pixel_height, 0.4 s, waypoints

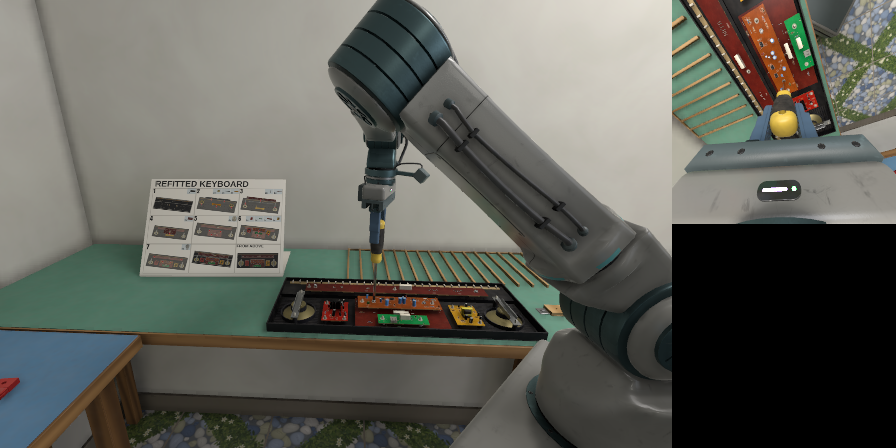R 94 248 694, -2 100 0, -38 -1 -93, 31. Base. Camera 445, 0 30 95, 100 -1 0

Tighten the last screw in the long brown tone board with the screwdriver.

R376235196498601500491 B500500500
